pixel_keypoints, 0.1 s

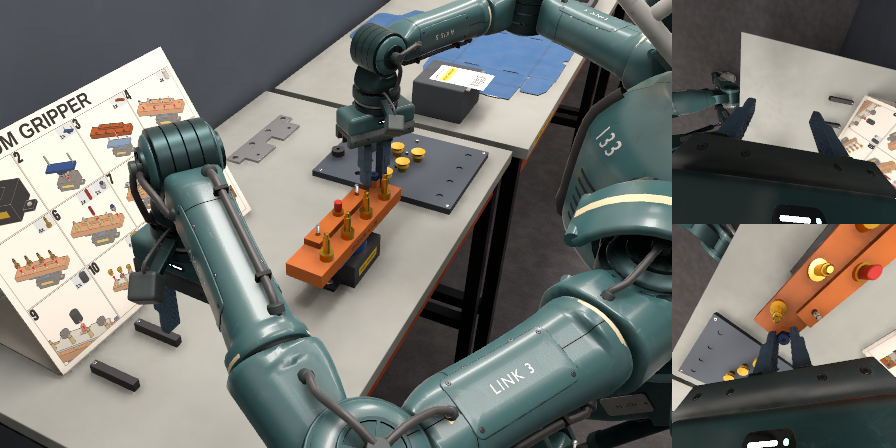R 59 -77 1124, 0 80 60, -88 28 -38, 17. L -136 112 731, -2 81 59, -88 -30 38, 76. Base. Camera 699, 0 -80 -60

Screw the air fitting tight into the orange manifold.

R539322499546425493526424506 L355524500 B500500500
